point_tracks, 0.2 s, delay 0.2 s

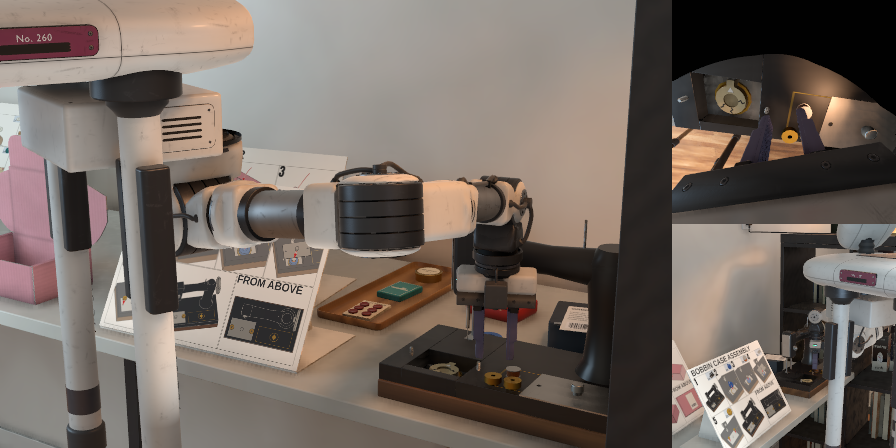R 231 182 1502, 1 97 26, 98 4 -18, 32. Base. Camera 1505, 0 -97 -26
0: (496.2, 269.7, 1.471)
1: (475.7, 347.3, 1.507)
2: (512.0, 349.4, 1.498)
base: (0.000, 0.000, 0.000)

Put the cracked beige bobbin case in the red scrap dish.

0: (448.0, 264.3, 1.505)
1: (421.6, 341.8, 1.536)
2: (471.3, 340.9, 1.537)
